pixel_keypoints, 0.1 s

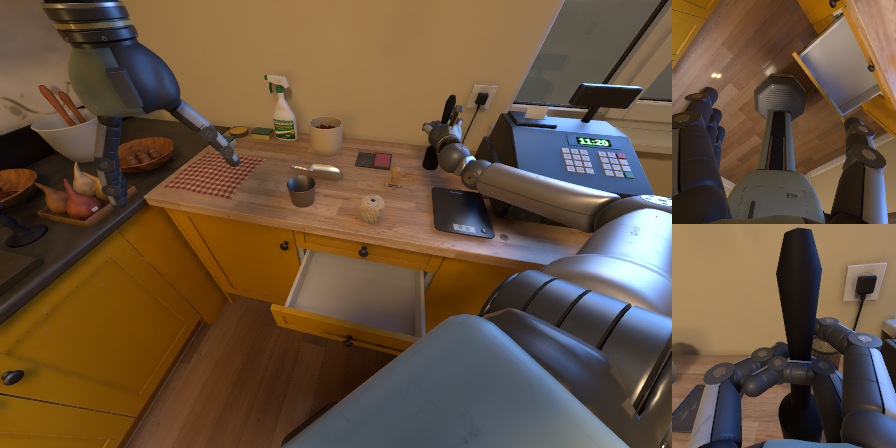R 345 -341 788, 13 -71 70, 99 9 -8, 0, tips 0 -3 133, 23 23 144, 0 -22 95, -23 23 144. L -225 -75 333, 0 70 71, 85 -38 37, 126, tips 0 76 145, 23 -74 147, 0 -74 147, -23 -74 147. Camera 1437, 0 -70 -71

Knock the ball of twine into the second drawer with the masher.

R609373486597349487603349488t500519482i500486495m500500504r500486495 L288274498394399499281444499
